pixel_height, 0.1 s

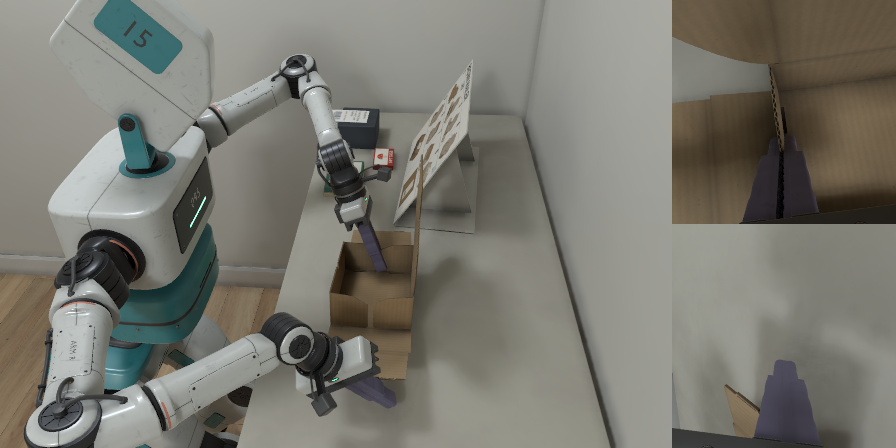R 59 853 668, 58 79 20, -81 57 9, 0. L 70 871 1040, 35 90 -26, -11 -23 -97, 2. Base. Camera 893, -2 59 81, 100 3 0

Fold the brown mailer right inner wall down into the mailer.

R387387045500500500500 L380263021499500500498 B500500500
